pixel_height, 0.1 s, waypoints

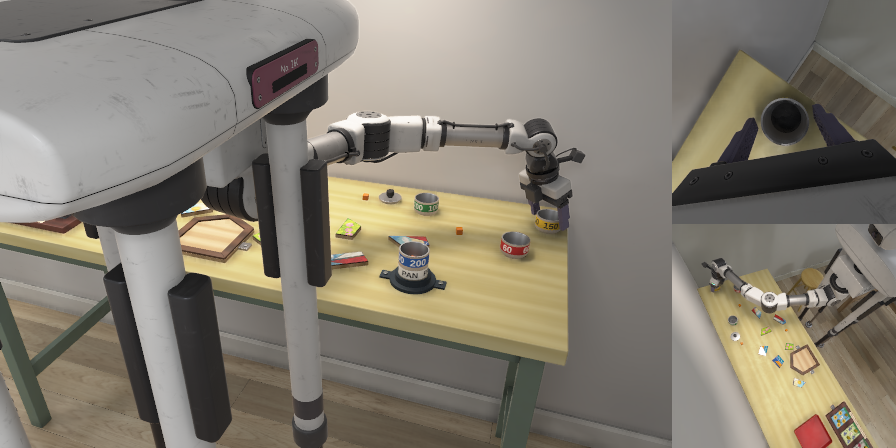R 493 631 1145, 32 93 16, 46 -1 -89, 77. Base. Camera 663, -1 49 87, 100 1 0

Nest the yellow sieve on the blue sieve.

R548218027500500500500 B500500500
